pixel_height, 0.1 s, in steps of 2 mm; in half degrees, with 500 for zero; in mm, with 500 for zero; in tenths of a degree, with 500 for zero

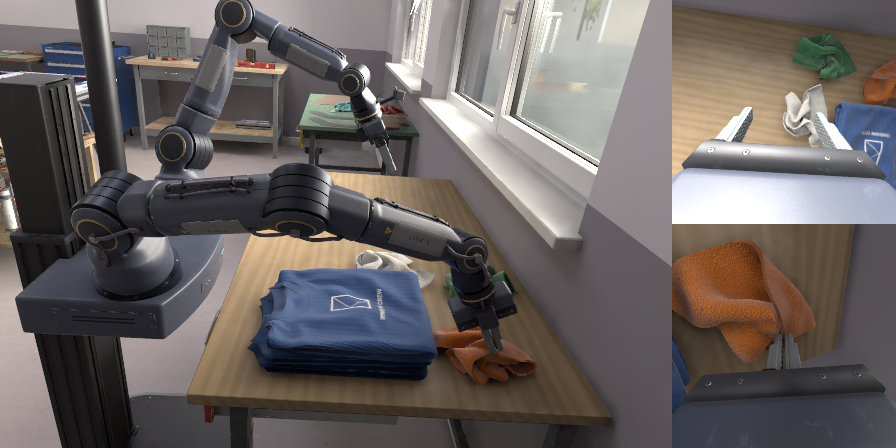R 344 559 720, 45 89 0, 89 -45 0, 3. L 157 335 1156, 47 88 1, 3 0 -100, 89. Base. Camera 1421, 3 41 91, 100 -7 0

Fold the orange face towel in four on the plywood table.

R493332443500500500497 L387160543500500500500 B500500500
